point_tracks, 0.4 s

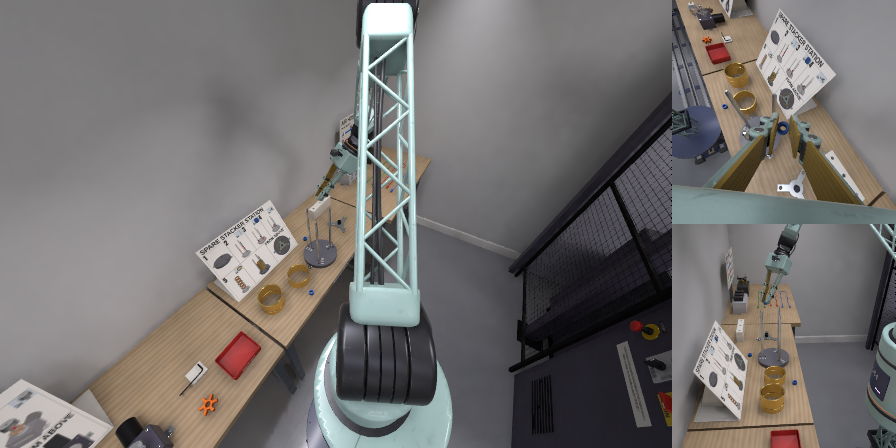R -73 -142 1067, -57 72 40, -38 -66 65, 21. Camera 987, 0 -72 -70
0: (333.8, 172.7, 1.019)
1: (321.1, 195.7, 1.053)
2: (318.2, 190.8, 1.080)

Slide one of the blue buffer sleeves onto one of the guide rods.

0: (342.5, 173.8, 0.965)
1: (328.3, 197.4, 1.000)
2: (325.8, 193.6, 1.020)
